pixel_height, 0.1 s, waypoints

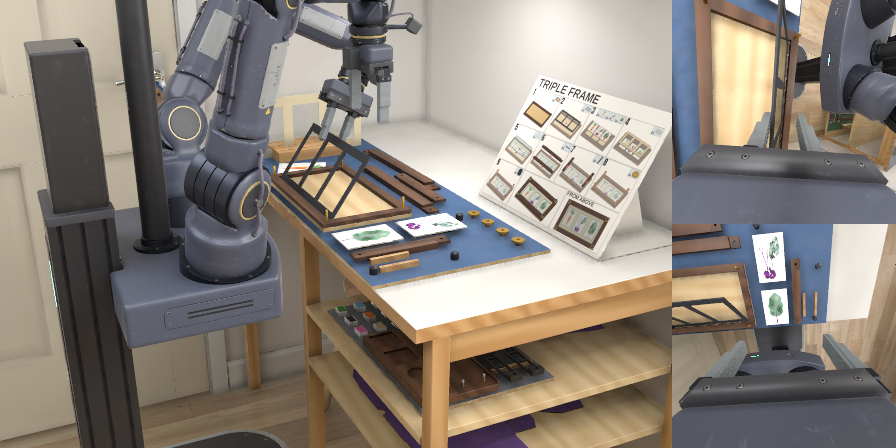R 51 365 1505, 0 100 0, 38 0 -92, 110. L -22 502 1795, -35 84 -41, -80 -50 -33, 36. Camera 653, -1 37 93, 100 3 0

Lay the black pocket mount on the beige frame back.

R368107288500500500500 L333140146
